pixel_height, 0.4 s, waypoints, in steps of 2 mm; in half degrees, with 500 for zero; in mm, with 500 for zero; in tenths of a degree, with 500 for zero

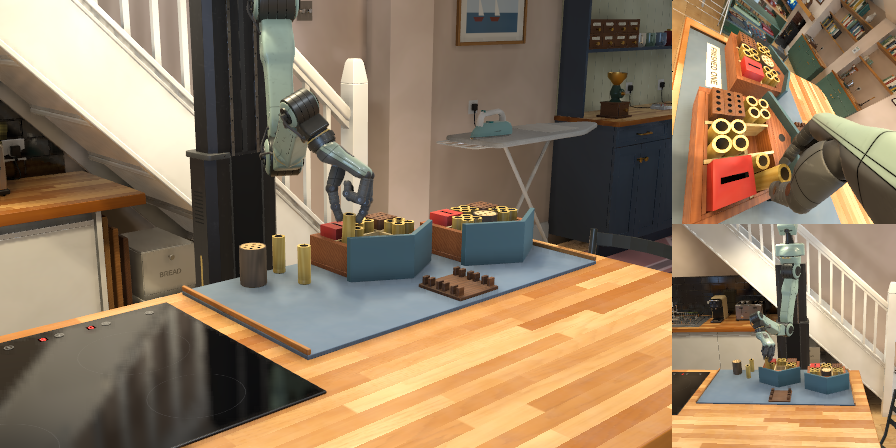R 30 422 1723, -6 99 -15, 99 5 -10, 12, tips 20 33 148, 21 77 150, 8 53 80, -13 50 71. Base. Camera 1494, 0 25 97, 100 0 0

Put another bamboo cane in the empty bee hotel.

R348228520500500500488t500505499i500495499m500500500r500499501 B500500500
